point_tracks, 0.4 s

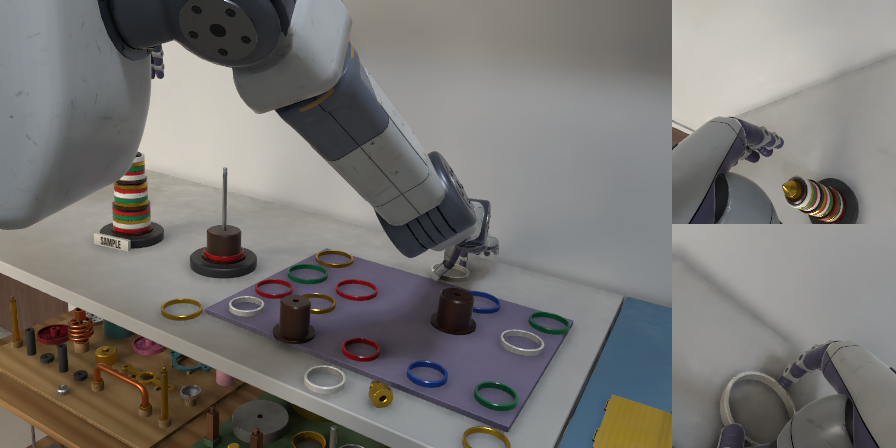R 240 96 1217, -1 83 56, 43 -51 75, 83, tips 53 9 103, 21 83 126, 4 132 119, -15 127 112, -33 115 95. L -336 -260 1100, -7 94 32, -14 31 -94, 96, tips 15 12 123, 21 -106 124, 4 -106 125, -13 -107 122, -28 -104 102. Base. Camera 468, 7 -94 -32
0: (467.8, 221.4, 1.149)
1: (451.8, 288.5, 1.178)
2: (467.1, 258.3, 1.255)
3: (0.053, 0.009, 0.103)
4: (0.021, 0.083, 0.126)
5: (0.004, 0.132, 0.119)
6: (-0.015, 0.127, 0.112)
7: (-0.033, 0.115, 0.095)
10: (140.4, 0.7, 1.062)
11: (127.2, 76.5, 1.046)
12: (155.8, 70.8, 1.155)
13: (0.015, 0.012, 0.123)
14: (0.021, -0.106, 0.124)
15: (0.004, -0.106, 0.125)
16: (-0.013, -0.107, 0.122)
17: (-0.028, -0.104, 0.102)
base: (0.000, 0.000, 0.000)

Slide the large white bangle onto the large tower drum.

0: (467.6, 222.0, 1.149)
1: (453.0, 286.7, 1.184)
2: (466.0, 260.8, 1.250)
3: (0.052, 0.009, 0.103)
4: (0.022, 0.069, 0.125)
6: (-0.015, 0.127, 0.113)
7: (-0.033, 0.115, 0.094)
10: (140.5, 0.7, 1.062)
11: (127.4, 76.6, 1.046)
12: (155.9, 70.9, 1.155)
